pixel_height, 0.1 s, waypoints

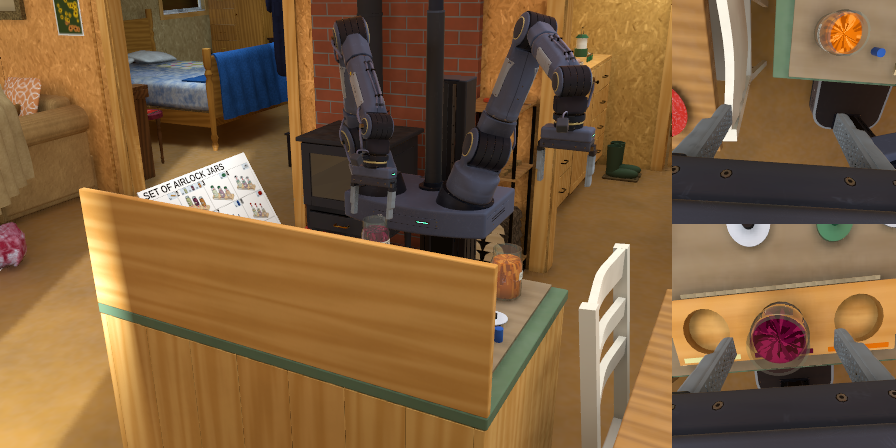R 74 619 1740, -9 98 -15, -85 0 52, 94. L 513 485 1555, 0 100 1, -85 0 52, 98. Base. Camera 783, -1 35 94, 100 3 0

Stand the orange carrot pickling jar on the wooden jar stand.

R345205187501500500500 L540199249499500500500 B501500500
